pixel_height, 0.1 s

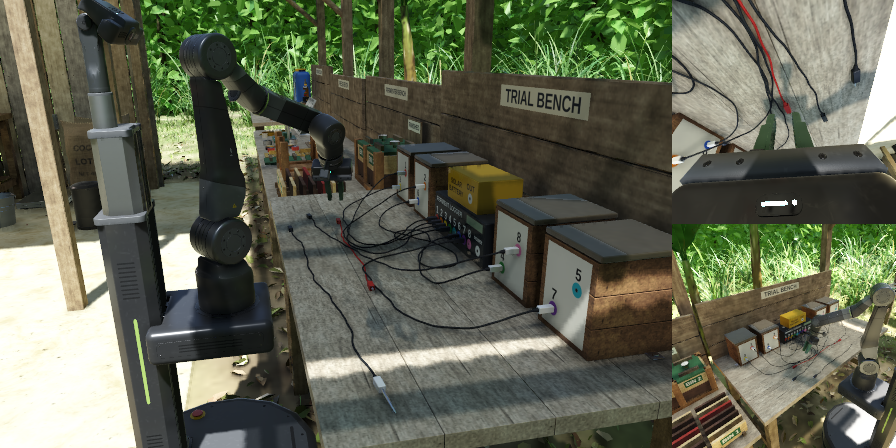R -15 398 1531, 6 91 42, -99 1 12, 23. Base. Camera 512, -1 30 95, 100 3 0

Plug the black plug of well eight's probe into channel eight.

R324193107500485501500 B500500500
